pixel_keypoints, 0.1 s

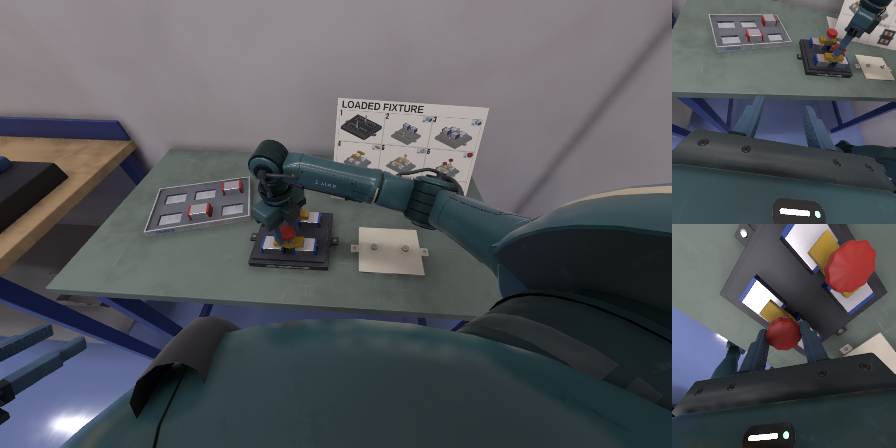R -122 22 602, 0 65 76, 63 -59 50, 43. L -395 165 343, 23 -25 94, 96 21 -18, 54. Base. Head -26 50. Camera 569, 0 -65 -76

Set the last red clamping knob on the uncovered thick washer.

R443459504441515520460506488 L100803501 B500500500 E500500
